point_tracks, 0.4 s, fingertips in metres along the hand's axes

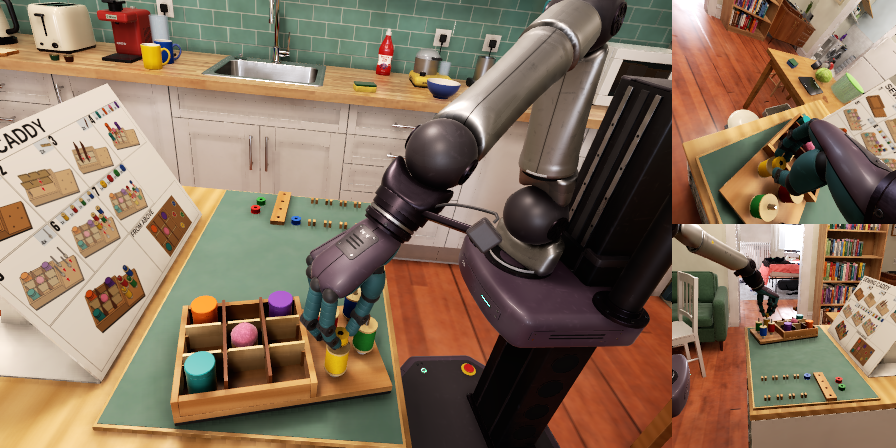R 6 129 476, -10 85 52, -85 20 -48, 13, tips 15 31 124, 24 59 125, 7 60 125, -10 43 56, -22 42 51. Base. Camera 1310, 10 -85 -52
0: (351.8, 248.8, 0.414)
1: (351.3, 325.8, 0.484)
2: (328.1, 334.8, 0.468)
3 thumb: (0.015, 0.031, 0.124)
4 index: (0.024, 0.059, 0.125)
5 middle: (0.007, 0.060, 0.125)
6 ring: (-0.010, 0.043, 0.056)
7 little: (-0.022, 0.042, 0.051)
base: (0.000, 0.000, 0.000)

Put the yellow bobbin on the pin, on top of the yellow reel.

0: (350.3, 257.4, 0.419)
1: (345.8, 334.0, 0.486)
2: (331.6, 339.6, 0.476)
3 thumb: (0.016, 0.045, 0.120)
4 index: (0.023, 0.053, 0.124)
5 middle: (0.006, 0.053, 0.123)
6 ring: (-0.010, 0.043, 0.055)
7 little: (-0.021, 0.042, 0.051)
